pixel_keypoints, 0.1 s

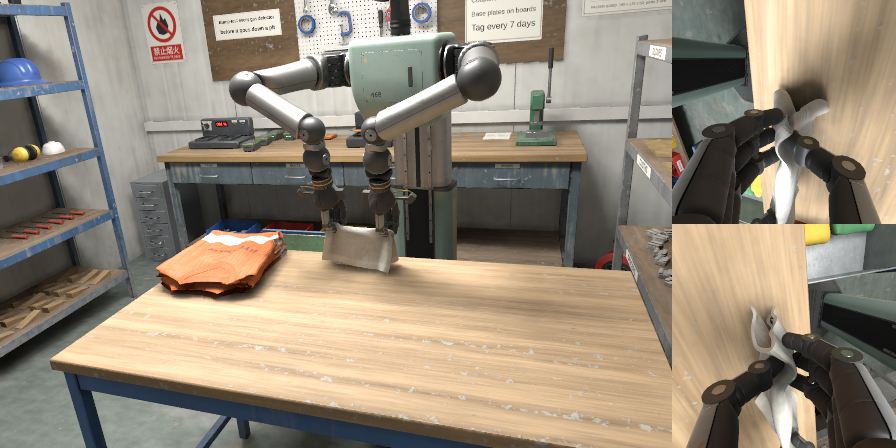R -4 8 1564, 21 82 53, 36 -57 74, 6, tips 0 -9 143, 23 7 145, 0 15 148, -23 8 145. L 144 19 1498, 15 81 56, -36 57 -73, 6, tips 0 8 143, 23 -10 146, 0 -15 148, -23 -9 146. Base. Camera 1449, -8 -94 -33

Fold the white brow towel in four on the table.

R486460492496510500497505495t500508496i500498499m500491496r500497499 L542464491547516499549511494t500493497i500505498m500509496r500503499 B500500500
